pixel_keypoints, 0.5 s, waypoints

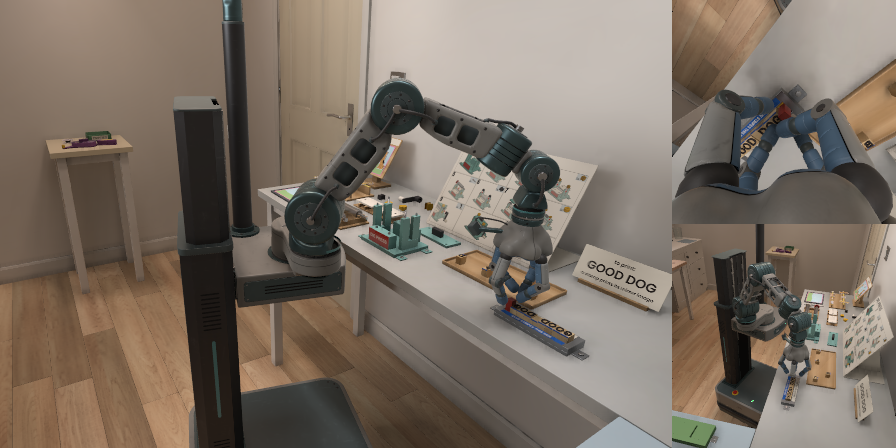R 369 144 974, -3 93 35, 84 -17 52, 44, tips 0 -32 157, 0 0 138, 0 32 158, -18 0 152. Base. Camera 528, 2 -93 -36

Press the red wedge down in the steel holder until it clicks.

R689465461659559447697541479t500472500i560500520m500529500r459500505 B500500500
